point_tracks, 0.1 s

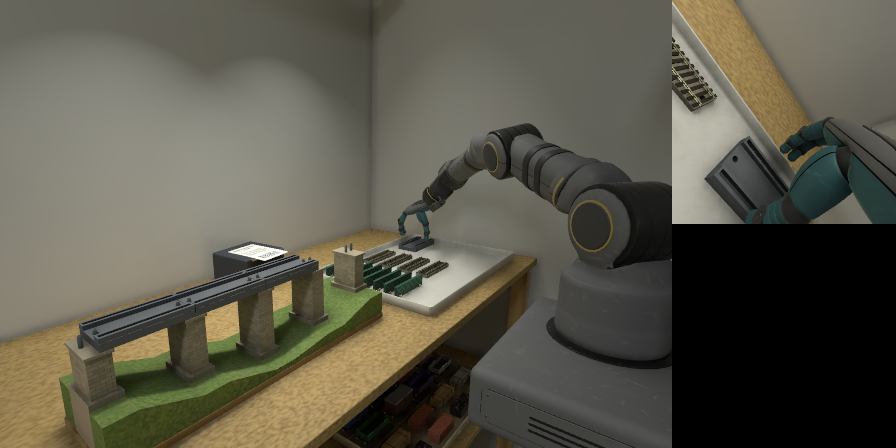R 226 29 1183, 7 92 39, -76 -20 61, 64, tips 13 1 104, 17 78 105, 4 78 105. Base. Camera 1181, -1 -97 -23
0: (413.3, 193.8, 1.137)
1: (426.3, 236.4, 1.158)
2: (400.6, 230.0, 1.209)
3: (0.013, 0.001, 0.104)
4: (0.017, 0.078, 0.105)
5: (0.004, 0.078, 0.105)
base: (0.000, 0.000, 0.000)

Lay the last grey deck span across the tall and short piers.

0: (413.8, 196.8, 1.139)
1: (426.7, 239.2, 1.159)
2: (401.0, 232.8, 1.211)
